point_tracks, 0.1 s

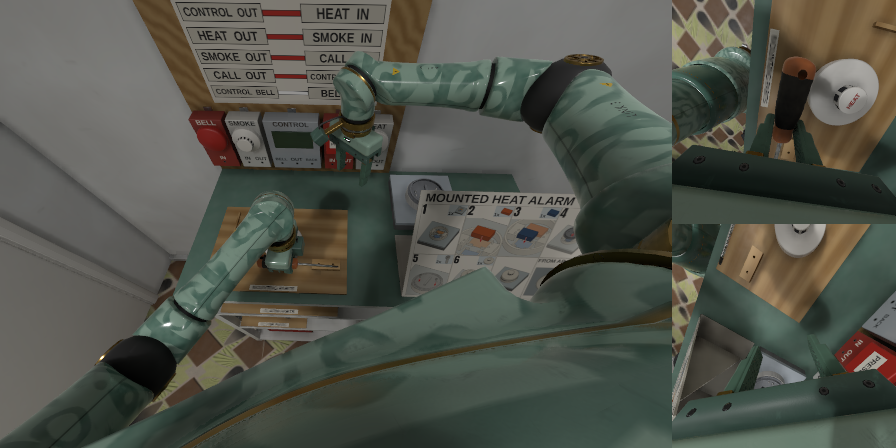R 39 -125 599, -1 56 83, -70 -60 40, 64. L -117 97 622, -1 54 84, 7 -84 54, 27. Base. Camera 1512, 0 -54 -84
0: (354.9, 127.7, 0.500)
1: (363.8, 180.6, 0.583)
2: (338.9, 162.7, 0.616)
10: (279.8, 238.5, 0.521)
11: (289.9, 253.4, 0.634)
12: (286.8, 270.7, 0.609)
base: (0.000, 0.000, 0.000)

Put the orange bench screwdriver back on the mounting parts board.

0: (351.0, 130.7, 0.503)
1: (361.3, 182.3, 0.587)
2: (336.6, 164.6, 0.620)
10: (277.0, 249.7, 0.545)
11: (287.1, 263.7, 0.656)
12: (284.9, 277.1, 0.636)
